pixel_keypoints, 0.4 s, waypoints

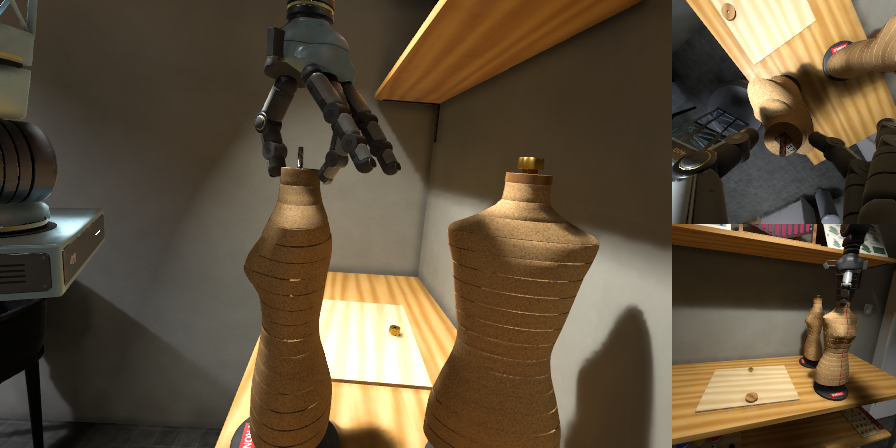R -47 -81 488, -8 98 17, 79 17 -59, 67, tips 0 -46 176, 30 119 162, 0 44 178, -30 121 160. Camera 449, 7 -98 -17

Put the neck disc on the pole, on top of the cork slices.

R473241557443372549494375560t500497500i500505495m500503500r500504496
